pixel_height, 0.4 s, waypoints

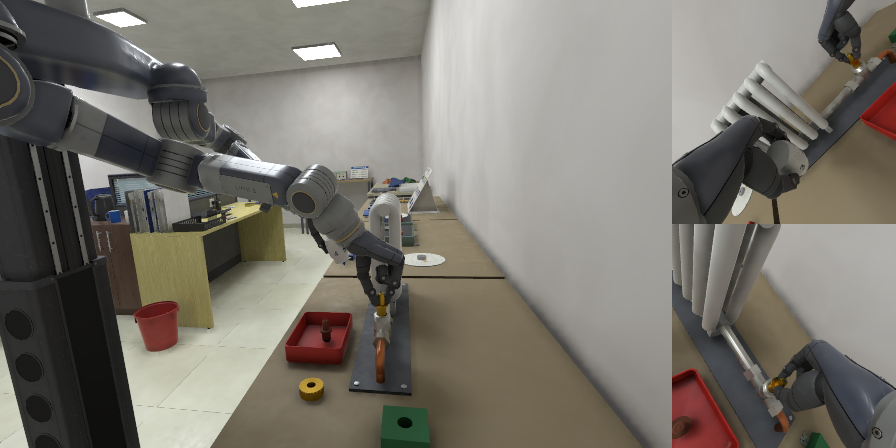R 67 258 610, 1 100 0, 97 -1 25, 1, tips 15 36 124, 16 59 126, 7 45 63, -10 43 56, -22 42 51. L -13 224 881, 34 94 2, -88 31 36, 40, tips 15 -19 125, 24 -74 126, 7 -74 125, -10 -43 56, -22 -42 51. Base. Camera 375, -1 19 98, 100 6 0

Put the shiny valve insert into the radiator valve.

R380307096500500501499t501512497i502488496m500499500r500499500l500500500 L335245151500500500485t502473493i497514497m500512496r500500500l501501501 B500500500
